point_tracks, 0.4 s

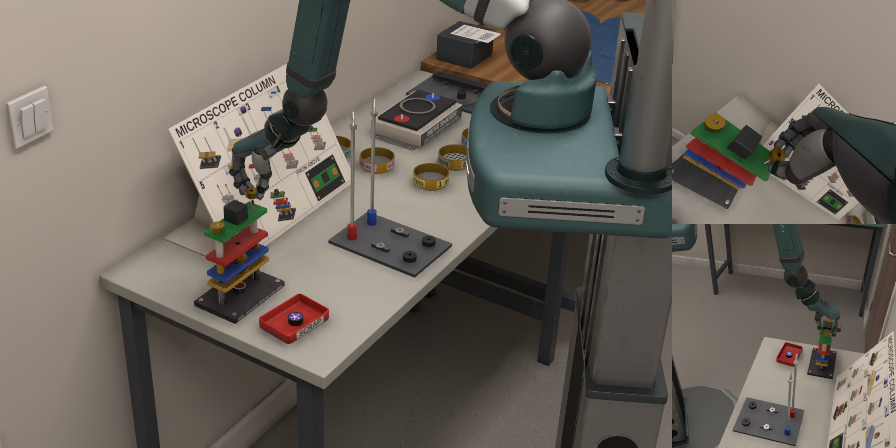R -151 -63 2018, -1 84 54, -77 -35 54, 16, tips 15 32 124, 24 65 125, 6 62 126. Base. Camera 1220, 0 -85 -53
0: (250.4, 130.4, 1.954)
1: (259.5, 192.1, 2.008)
2: (245.1, 185.4, 2.028)
3: (0.015, 0.032, 0.124)
4: (0.024, 0.065, 0.125)
5: (0.006, 0.062, 0.126)
base: (0.000, 0.000, 0.000)

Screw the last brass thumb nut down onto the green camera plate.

0: (251.1, 132.6, 1.956)
1: (257.2, 192.8, 2.014)
2: (248.7, 188.8, 2.026)
3: (0.015, 0.044, 0.121)
4: (0.023, 0.059, 0.123)
5: (0.006, 0.056, 0.123)
